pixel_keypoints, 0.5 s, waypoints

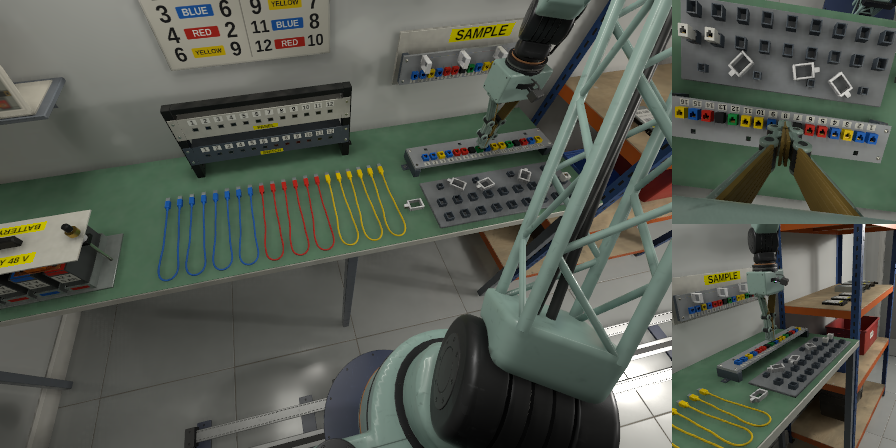R 465 -264 942, 0 54 84, -98 18 -11, 0. Base. Camera 1579, 0 -55 -84

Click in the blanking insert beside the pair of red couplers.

R654330506641378505635379505 B500500500
